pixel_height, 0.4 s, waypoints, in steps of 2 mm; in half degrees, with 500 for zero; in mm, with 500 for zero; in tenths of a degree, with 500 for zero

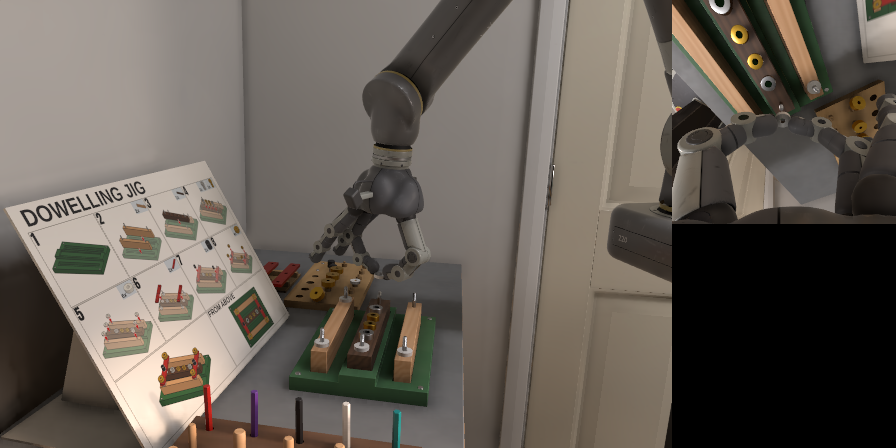R 75 282 866, -6 100 5, -74 -8 67, 11, tips 0 -20 158, 30 113 166, 0 15 160, -30 114 166. Base. Camera 1243, 0 23 97, 100 -2 0

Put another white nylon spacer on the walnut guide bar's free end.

R378284470500500500489t500502499i500500500m500497499r500500500 B500500500
